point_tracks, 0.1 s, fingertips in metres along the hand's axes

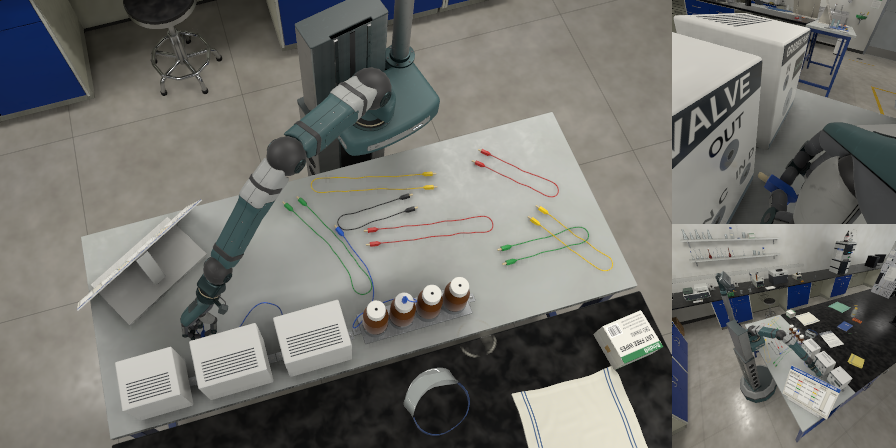R -368 316 1960, 24 75 62, -96 27 4, 3, tips 20 34 106, 18 58 107, 7 46 62. Base. Camera 1943, -3 -41 -91
0: (187.7, 307.0, 1.886)
1: (207.3, 335.0, 1.959)
2: (199.5, 337.1, 1.960)
3 thumb: (0.020, 0.034, 0.106)
4 index: (0.018, 0.058, 0.107)
5 middle: (0.007, 0.046, 0.062)
base: (0.000, 0.000, 0.000)

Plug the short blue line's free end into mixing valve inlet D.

0: (187.7, 306.6, 1.885)
1: (206.8, 334.8, 1.959)
2: (199.9, 336.7, 1.960)
3 thumb: (0.020, 0.044, 0.101)
4 index: (0.020, 0.050, 0.103)
5 middle: (0.007, 0.046, 0.061)
